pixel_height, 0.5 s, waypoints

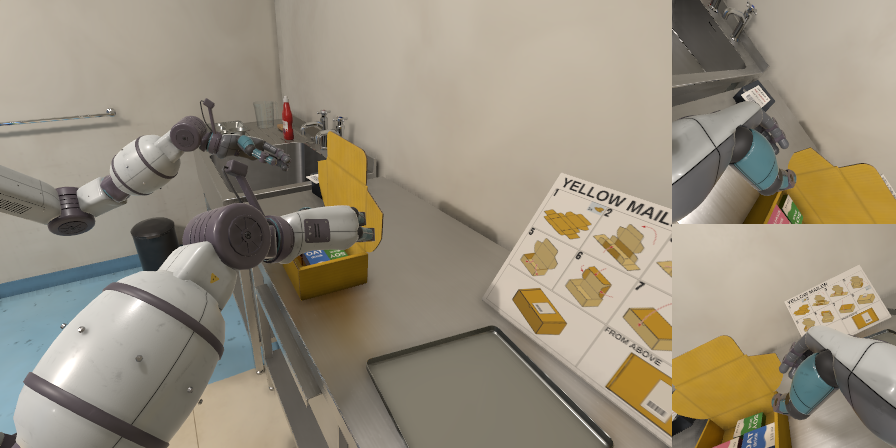R -8 321 597, 7 54 84, 100 -7 -4, 39, tips 22 28 153, 30 88 155, 6 88 155. L -166 321 999, 80 25 -55, -46 -33 -82, 40, tips 21 -28 153, 30 -88 154, 5 -88 155. Base. Camera 523, -1 46 89, 100 2 0

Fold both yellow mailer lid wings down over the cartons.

R350231201542529542501t500499500i500500500m500500500 L284161202500500500501t500500500
